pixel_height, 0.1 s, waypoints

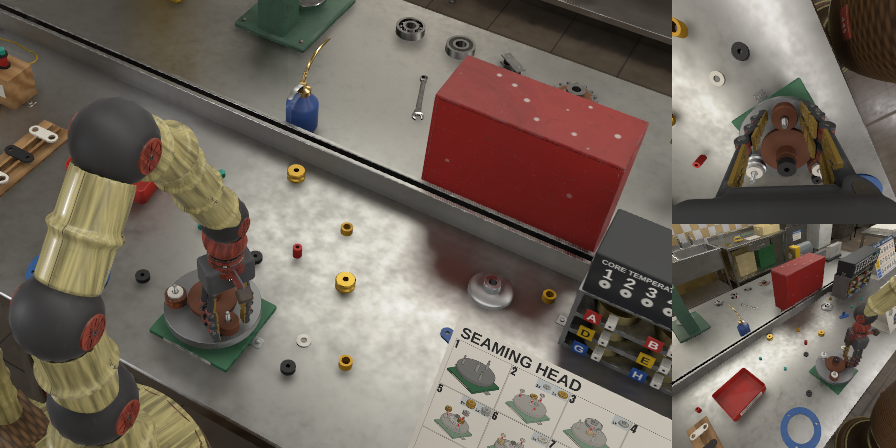R -127 1382 1029, -1 100 0, -87 0 -50, 54. Base. Camera 1467, 4 73 68, 100 -5 0

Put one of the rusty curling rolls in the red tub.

R227319086499500500478 B501500500
